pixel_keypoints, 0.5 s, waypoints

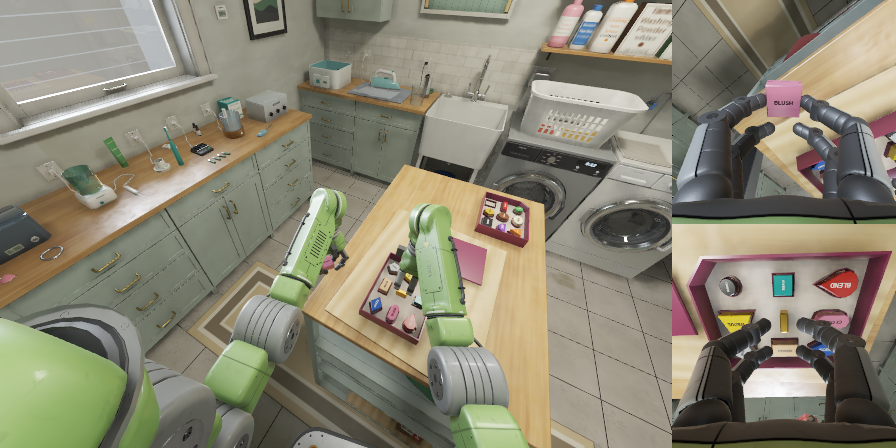R 212 173 749, -1 71 70, -50 60 -62, 27, tips 19 -21 147, 18 22 147, -18 22 147, -18 -22 147. L -22 132 802, -1 71 70, 92 -27 29, 34, tips 18 24 147, 18 -26 147, -18 -18 145, -18 19 145. Base. Head 15 45. Camera 746, 1 -71 -70

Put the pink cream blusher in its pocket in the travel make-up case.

R574567558568593548564607557t500501500i500498500m500498500r500502500 L492523500498557497486563503t500495499i500507499m500500500r500500500 B500500500
